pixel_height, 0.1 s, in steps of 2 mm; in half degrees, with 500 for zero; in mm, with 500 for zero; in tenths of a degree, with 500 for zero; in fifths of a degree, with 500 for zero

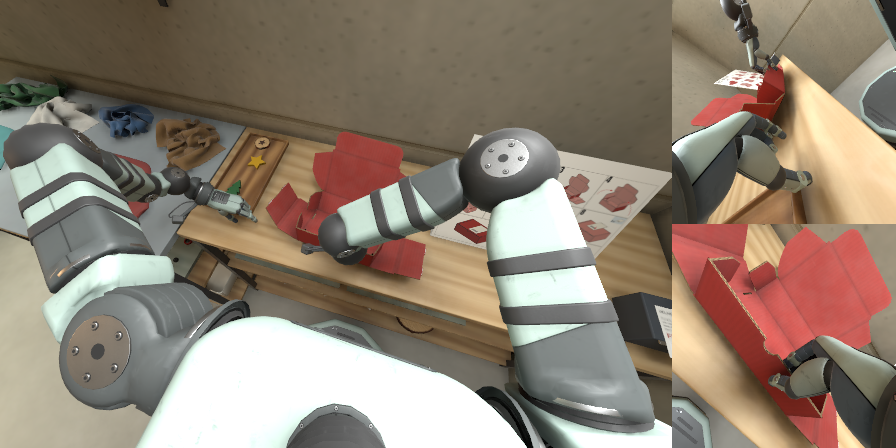R 30 604 242, -4 99 -16, 26 16 95, 0, tips 13 33 104, 18 43 106, 2 42 104, -10 41 101. L -273 644 355, 24 97 -4, -96 25 12, 37, tips 13 -5 104, 12 -73 106, 5 -37 62, -8 -34 55. Base. Head 18 62. Camera 1462, 0 88 47, 100 0 0

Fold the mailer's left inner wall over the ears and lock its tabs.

R347256417511490497500t506537476i497475486m502493496r501496498 L244219409500500500501t500500500i500500500m500500501r500501500 B500500500
